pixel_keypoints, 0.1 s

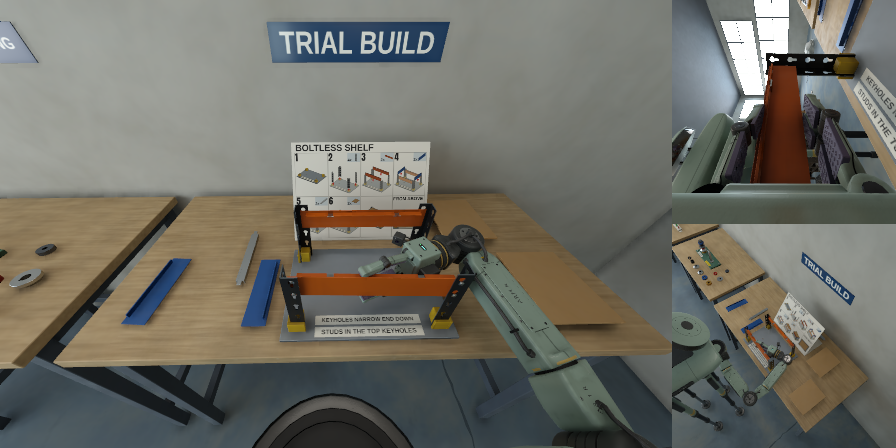R 59 108 428, -91 25 -32, -2 77 64, 49. Base. Head -2 40. Camera 506, 0 -77 -64

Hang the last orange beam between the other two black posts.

R581550496532564505529593491 B500500500
